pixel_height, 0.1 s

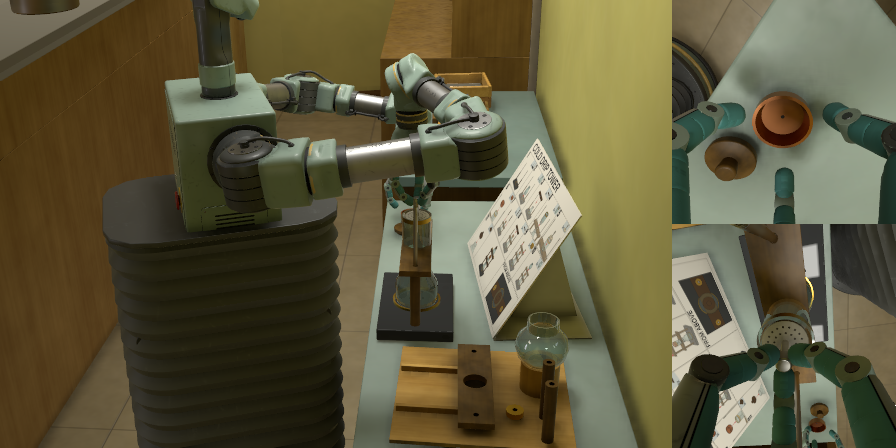R 133 675 1566, 6 100 1, -69 3 72, 9, tips 0 -13 147, 11 6 147, -11 7 146. L 161 885 2022, 0 100 -1, 45 1 89, 70, tips 0 43 147, 37 -21 146, -37 -21 146. Base. Camera 933, -2 42 91, 100 4 0

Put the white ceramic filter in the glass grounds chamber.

R415206238500500500491t500504498i494496497m505497497 L411201048500500500499i500500500m500500500 B500500500
